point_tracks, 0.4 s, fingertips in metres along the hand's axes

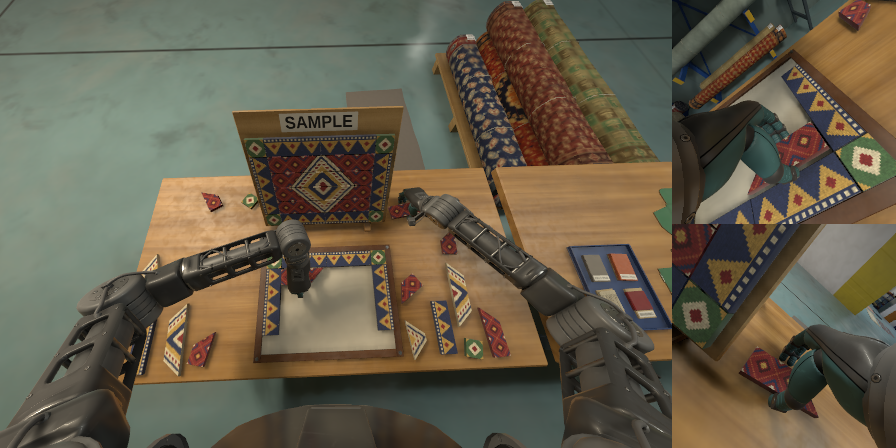R 257 -56 824, 1 36 93, -22 -91 35, 56, tips 15 11 124, 24 82 125, 6 82 125, -10 40 66. L -118 170 722, -1 16 99, -3 -99 15, 45, tips 16 -16 125, 24 -76 125, 7 -76 125, -10 -43 56. Base. Head 0 69. Camera 1567, 0 -36 -93
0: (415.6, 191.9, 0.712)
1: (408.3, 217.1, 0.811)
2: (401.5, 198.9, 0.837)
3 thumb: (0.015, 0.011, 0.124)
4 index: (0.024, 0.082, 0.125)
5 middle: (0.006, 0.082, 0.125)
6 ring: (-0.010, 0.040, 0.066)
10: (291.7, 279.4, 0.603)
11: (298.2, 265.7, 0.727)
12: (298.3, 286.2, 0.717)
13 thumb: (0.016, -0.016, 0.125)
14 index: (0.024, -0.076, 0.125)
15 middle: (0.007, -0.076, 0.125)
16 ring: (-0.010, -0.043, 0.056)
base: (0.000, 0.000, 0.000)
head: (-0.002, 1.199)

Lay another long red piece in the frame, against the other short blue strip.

0: (415.4, 192.3, 0.714)
1: (408.2, 217.5, 0.813)
2: (401.4, 199.1, 0.840)
6 ring: (-0.010, 0.040, 0.065)
10: (291.5, 278.7, 0.608)
11: (298.1, 267.2, 0.731)
12: (298.2, 282.9, 0.724)
13 thumb: (0.017, -0.031, 0.122)
14 index: (0.023, -0.069, 0.124)
15 middle: (0.006, -0.069, 0.123)
